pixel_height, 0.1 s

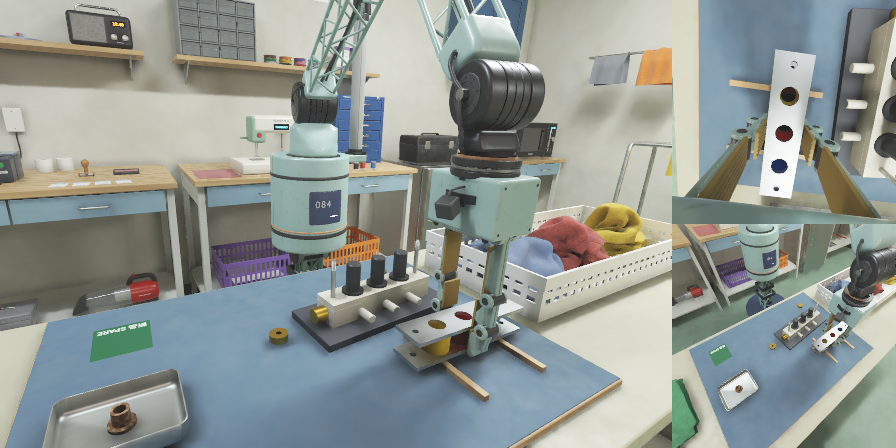R 204 310 498, 0 100 0, -49 0 87, 51. Base. Camera 354, 1 29 96, 100 -3 0

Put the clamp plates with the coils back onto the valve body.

R461327044500500500490 B500500500
